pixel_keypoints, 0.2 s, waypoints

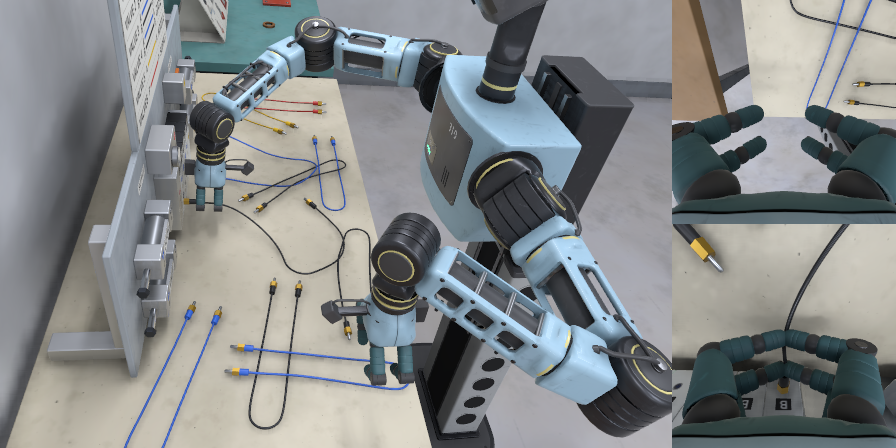R -287 -38 1237, -18 75 63, 16 66 -74, 0, tips 19 -4 109, 19 6 109, -19 5 109, -19 -5 109. L 59 196 788, -11 75 65, -13 -66 74, 36, tips 19 26 111, 19 -26 110, -19 -26 110, -19 26 110. Base. Camera 842, 11 -75 -65

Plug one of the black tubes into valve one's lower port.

R377408501375468503375479499t500515485i500478476m500479477r500520477 L554620500536676502544728498t500500499i500499500m500499500r500501500
